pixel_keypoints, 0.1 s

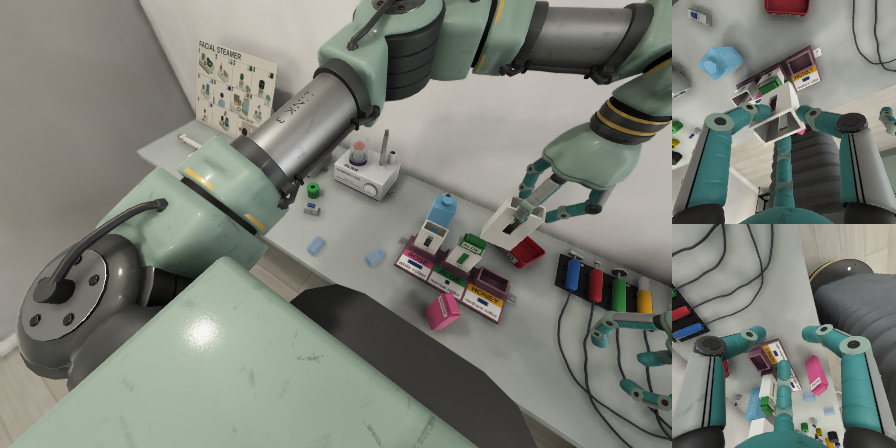R 423 198 352, 0 58 81, -100 7 -5, 48, tips 0 -32 147, 28 16 146, -28 16 147. L 336 -25 414, -1 59 81, 86 42 -30, 35, tips 0 25 146, 22 -13 146, -23 -13 146. Base. Camera 602, 0 -59 -81

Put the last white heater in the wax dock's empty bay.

R883686494816703496768710496t500500500i500500500m500500500 L777442552727522545702506536t500492497i488505495m512505495 B500500500
